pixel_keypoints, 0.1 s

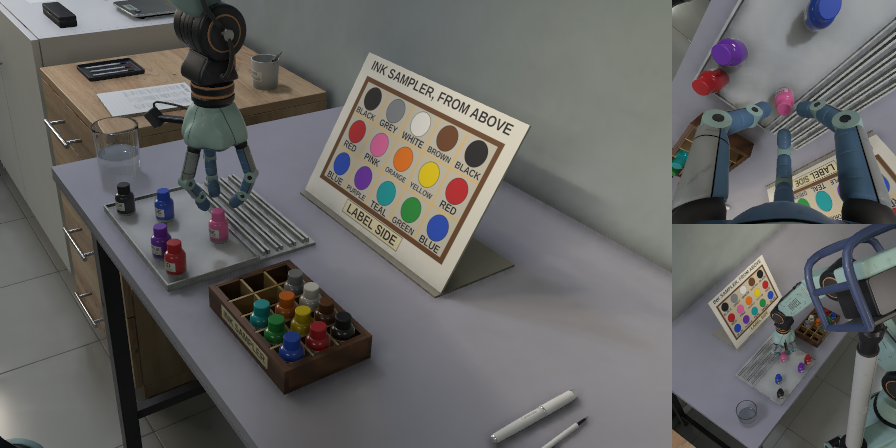R -177 -41 1066, -4 86 50, 65 -36 67, 34, tips 0 -25 146, 22 13 147, -22 13 147. Base. Camera 1343, 4 -86 -51

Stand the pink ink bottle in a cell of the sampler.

R378348501369468503394452500t500502500i497498500m502499500
